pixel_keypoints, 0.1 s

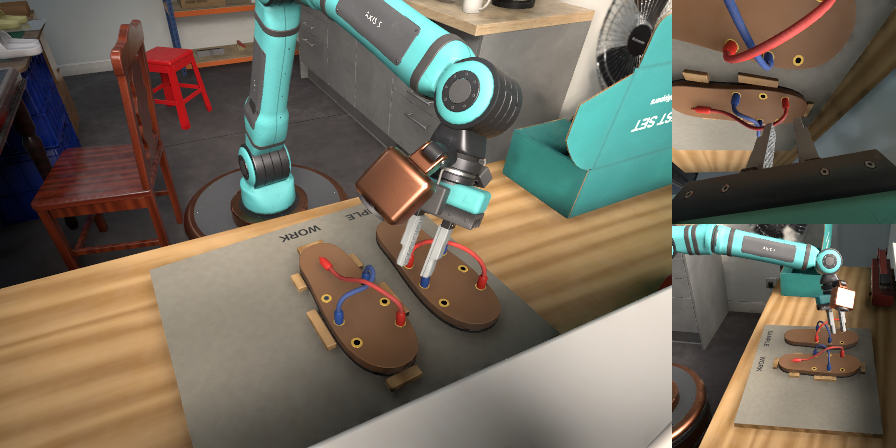R 110 52 579, -29 92 26, 80 38 -46, 26. Camera 533, 0 -78 -62

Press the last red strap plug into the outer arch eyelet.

R575414493544532510576544525
